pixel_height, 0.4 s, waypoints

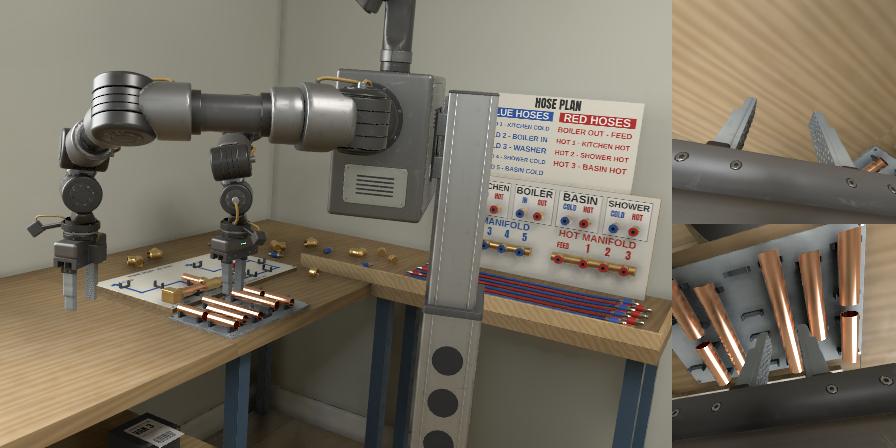R -200 483 1535, 0 100 0, -53 0 -85, 30. L -459 450 1294, 0 100 0, 19 0 98, 60. Base. Camera 542, 1 20 98, 100 -7 0

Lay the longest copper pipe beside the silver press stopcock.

R231304016500500500500 L080297092500500500500 B500500500
